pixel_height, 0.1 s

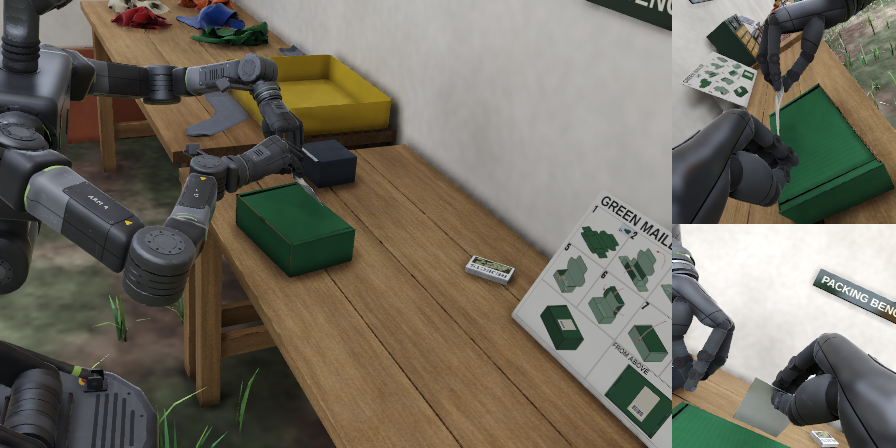R -41 662 1418, 50 62 60, 55 -77 33, 0, tips 15 41 124, 21 52 125, 4 52 125, -12 49 120, -28 49 110. L -70 706 1534, 8 97 -24, -56 25 79, 0, tips 15 -49 117, 24 -54 127, 4 -47 124, -13 -51 122, -27 -53 110. Base. Camera 851, 4 49 87, 100 -9 0

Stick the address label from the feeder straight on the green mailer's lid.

R291171173499498499500t502508497i499493497m500498499r500501501l500501500 L277161145t495505502i499501500m500497501r500500500l500500500 B500500500
